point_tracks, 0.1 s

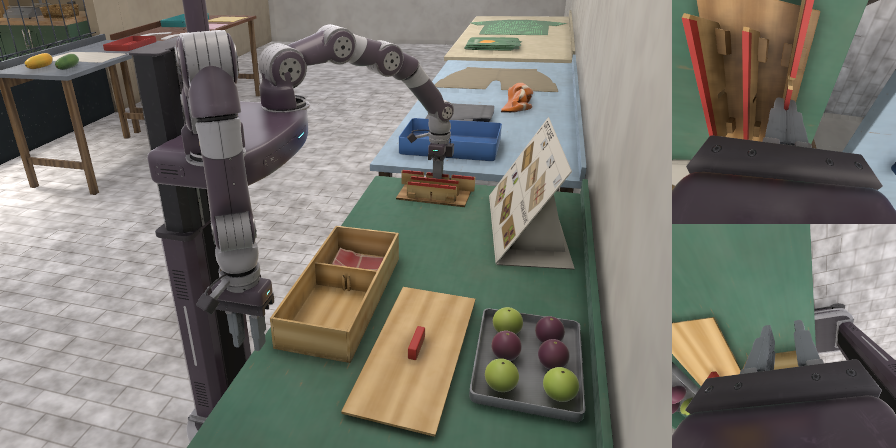R -157 209 1077, 5 89 45, -95 -10 31, 30. L 333 -154 1941, 4 89 45, 36 -44 83, 4. Base. Camera 809, -4 -89 -46
0: (240.4, 282.0, 1.024)
1: (260.8, 340.4, 1.070)
2: (236.0, 335.9, 1.085)
10: (438.3, 140.9, 1.887)
11: (437.5, 174.5, 1.951)
12: (435.9, 177.2, 1.931)
base: (0.000, 0.000, 0.000)

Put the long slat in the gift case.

10: (438.3, 140.3, 1.885)
11: (437.4, 174.2, 1.948)
12: (436.0, 176.4, 1.932)
